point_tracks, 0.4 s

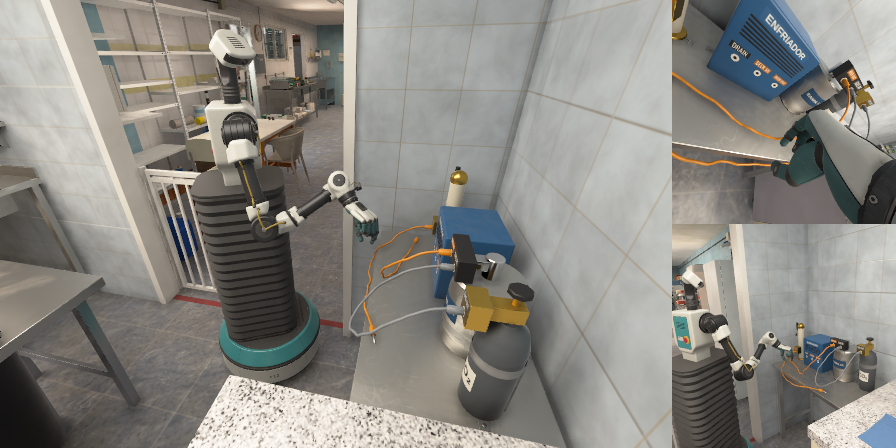R 108 55 1055, 2 96 29, 82 15 -56, 14, tips 15 26 124, 15 68 125, 7 43 74, -10 40 66, -21 39 59. Base. Camera 711, -1 -87 -49
0: (365.8, 205.3, 1.020)
1: (361.4, 237.7, 1.064)
2: (369.8, 239.4, 1.045)
3: (0.015, 0.026, 0.124)
4: (0.015, 0.068, 0.125)
5: (0.007, 0.043, 0.074)
6: (-0.010, 0.040, 0.066)
7: (-0.021, 0.039, 0.059)
base: (0.000, 0.000, 0.000)

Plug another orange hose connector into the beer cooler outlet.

0: (355.0, 220.9, 0.998)
1: (345.9, 256.2, 0.993)
2: (355.6, 257.4, 0.979)
4: (0.016, 0.067, 0.125)
6: (-0.010, 0.040, 0.065)
